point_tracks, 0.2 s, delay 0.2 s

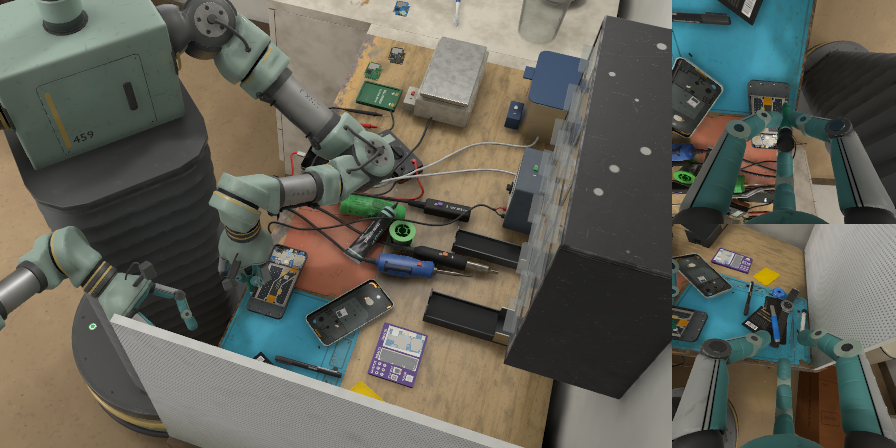R -266 192 1229, 77 61 20, -51 77 -37, 36, tips 0 -26 146, 23 13 147, -22 12 146. L -160 96 1350, -1 58 82, -96 23 -18, 6, tips 0 14 146, 9 -5 147, -8 -3 146. Base. Camera 1259, 1 -58 -82
0: (121.2, 294.4, 1.205)
1: (189.0, 322.2, 1.239)
2: (169.7, 349.2, 1.218)
3: (0.000, -0.026, 0.146)
4: (0.023, 0.013, 0.147)
5: (-0.022, 0.012, 0.146)
10: (244.0, 238.4, 1.252)
11: (242.9, 275.9, 1.347)
12: (256.5, 272.5, 1.352)
13: (0.000, 0.014, 0.146)
14: (0.009, -0.005, 0.147)
15: (-0.008, -0.003, 0.146)
base: (0.000, 0.000, 0.000)

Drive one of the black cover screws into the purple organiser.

0: (121.1, 294.4, 1.204)
1: (189.0, 322.1, 1.239)
2: (169.6, 349.3, 1.218)
3: (0.000, -0.025, 0.146)
4: (0.022, 0.013, 0.146)
10: (244.2, 239.2, 1.253)
11: (240.5, 276.6, 1.349)
12: (259.3, 273.3, 1.353)
13: (0.001, -0.013, 0.130)
14: (-0.012, 0.017, 0.128)
15: (0.007, 0.012, 0.134)
